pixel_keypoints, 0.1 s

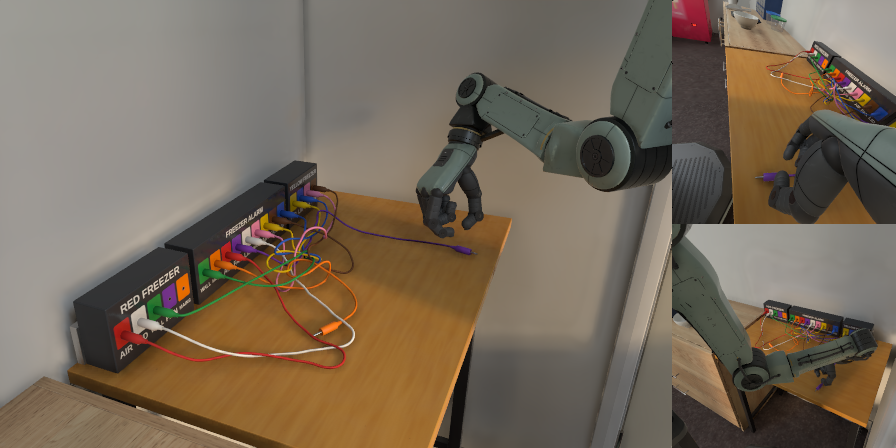R 227 18 1062, 25 94 22, -88 32 -36, 9, tips 23 36 129, 24 77 130, 8 52 90, -13 48 80. Camera 494, 0 -91 -41

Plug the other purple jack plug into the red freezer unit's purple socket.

R613435507631525505615533503t500500500i500500500m500500500r500500500
